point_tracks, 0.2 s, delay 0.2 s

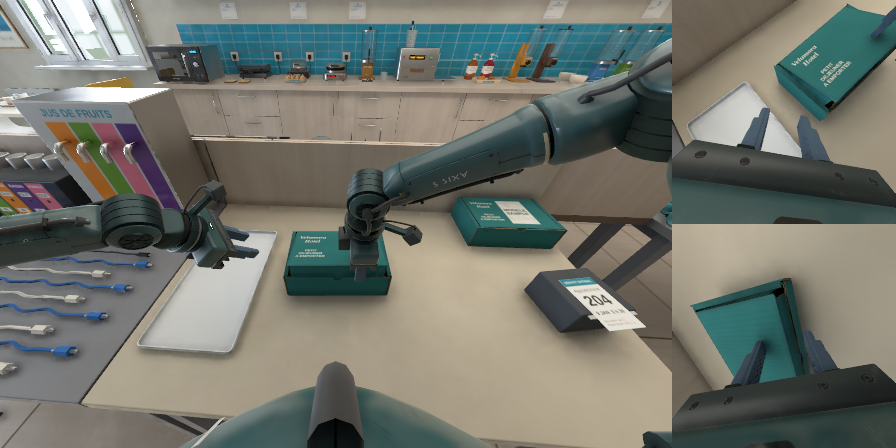R 50 87 508, 1 63 78, -2 78 -63, 54. L -192 45 499, 39 23 89, 59 68 -44, 40. Base. Head 0 40. Camera 501, 0 -77 -64
0: (362.6, 229.6, 0.414)
1: (357.2, 248.4, 0.531)
2: (358.8, 278.2, 0.485)
10: (194.0, 233.0, 0.392)
11: (252.0, 253.9, 0.486)
12: (240.4, 233.9, 0.512)
base: (0.000, 0.000, 0.000)
head: (-0.001, 0.699)

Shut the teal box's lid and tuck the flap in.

0: (361.4, 228.1, 0.440)
1: (356.6, 255.8, 0.546)
2: (358.5, 281.9, 0.490)
10: (196.2, 210.9, 0.408)
11: (244.8, 249.5, 0.487)
12: (241.3, 228.3, 0.522)
head: (-0.001, 0.701)
